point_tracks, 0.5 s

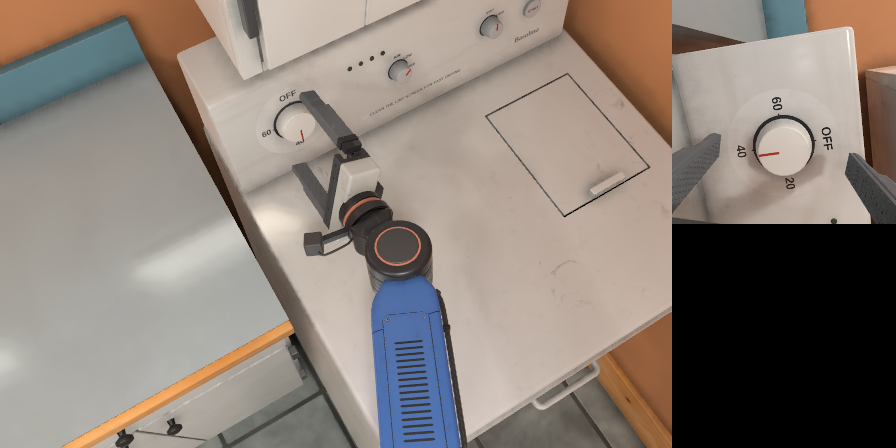R -47 -135 890, -47 -68 56, 13 -68 -72, 128. Camera 894, 0 -38 -93
0: (341.6, 185.6, 0.822)
1: (300.4, 171.3, 0.943)
2: (309.4, 95.2, 0.837)

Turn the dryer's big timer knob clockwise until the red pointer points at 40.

0: (376.1, 230.8, 0.769)
1: (327.8, 209.7, 0.889)
2: (340.9, 133.5, 0.783)
